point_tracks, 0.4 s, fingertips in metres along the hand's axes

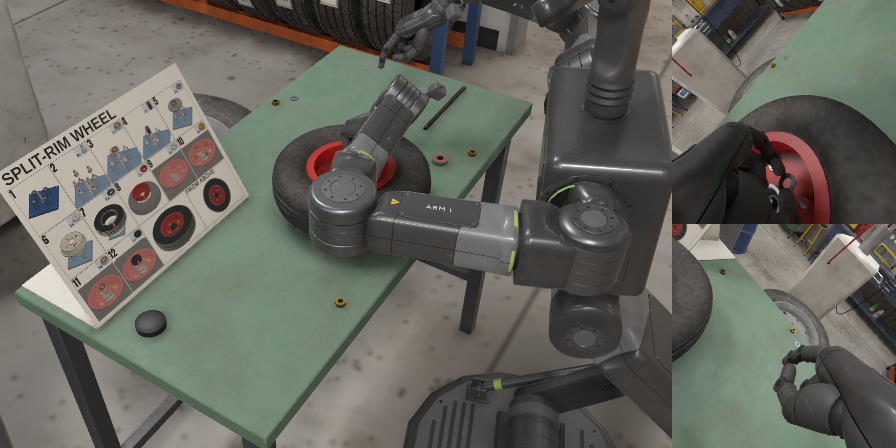R 162 -344 1556, 0 75 66, -97 -17 18, 0, tips 33 78 94, 28 110 121, 5 40 64, -10 37 59, -22 37 55. L 65 -125 1418, 1 74 67, 59 54 -60, 6, tips 18 -32 106, 18 -62 108, 6 -44 64, -10 -42 57, -22 -41 52. Base. Camera 940, 0 -75 -66
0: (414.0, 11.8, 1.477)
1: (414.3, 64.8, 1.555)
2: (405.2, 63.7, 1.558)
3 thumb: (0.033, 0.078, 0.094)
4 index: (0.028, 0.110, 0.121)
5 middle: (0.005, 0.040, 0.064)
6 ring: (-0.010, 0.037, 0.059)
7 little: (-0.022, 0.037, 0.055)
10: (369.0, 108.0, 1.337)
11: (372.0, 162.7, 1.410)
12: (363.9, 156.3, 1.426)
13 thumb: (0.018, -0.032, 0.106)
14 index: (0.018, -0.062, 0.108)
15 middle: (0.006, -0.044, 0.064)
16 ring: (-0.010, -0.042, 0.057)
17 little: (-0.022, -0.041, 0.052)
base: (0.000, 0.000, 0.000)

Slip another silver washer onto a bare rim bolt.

0: (414.0, 11.9, 1.478)
1: (414.3, 64.9, 1.555)
2: (405.2, 63.7, 1.558)
3 thumb: (0.033, 0.078, 0.095)
6 ring: (-0.010, 0.038, 0.059)
7 little: (-0.021, 0.037, 0.055)
10: (373.1, 113.3, 1.336)
11: (373.0, 168.0, 1.408)
12: (369.0, 162.3, 1.422)
13 thumb: (0.018, -0.035, 0.105)
14 index: (0.018, -0.058, 0.107)
15 middle: (0.006, -0.044, 0.067)
16 ring: (-0.010, -0.042, 0.059)
17 little: (-0.022, -0.041, 0.053)
